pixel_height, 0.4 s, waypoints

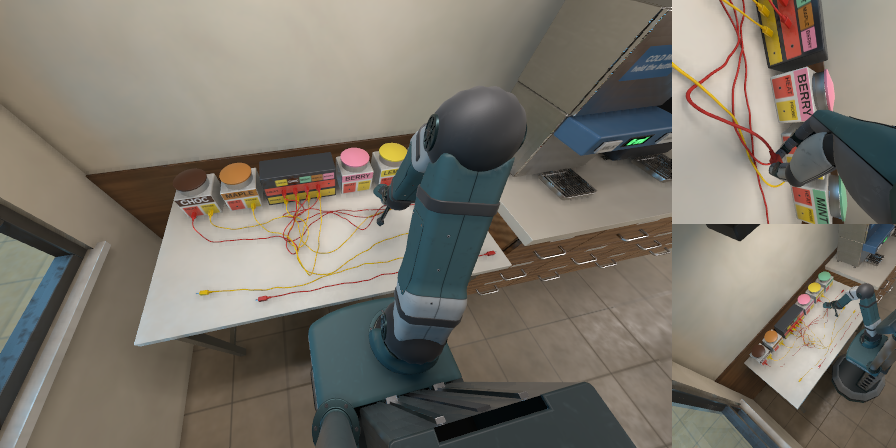R 199 650 556, 45 86 24, -50 3 86, 2, tips 15 35 124, 17 58 126, 7 45 62. Base. Head -12 55. Camera 733, 0 82 57, 100 0 0

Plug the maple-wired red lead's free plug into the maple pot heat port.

R360203089497472498498t504526489i504476488m500500500 B500500500 E501500
